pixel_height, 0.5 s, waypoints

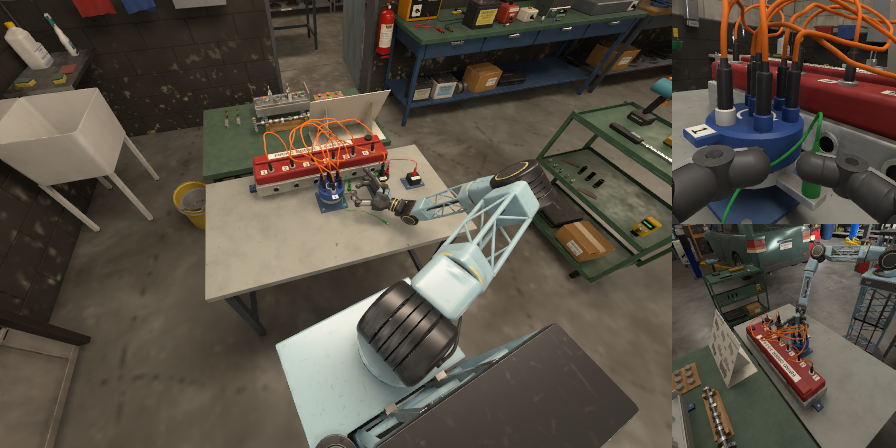R 86 869 834, -87 -1 50, 50 -2 87, 17, tips 0 -22 158, 30 106 171, 0 19 160, -30 108 169. Base. Camera 978, 0 81 59, 100 0 0

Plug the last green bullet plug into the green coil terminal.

R368200146502513442502t500499500i500519487m500502500r500516488 B500500500
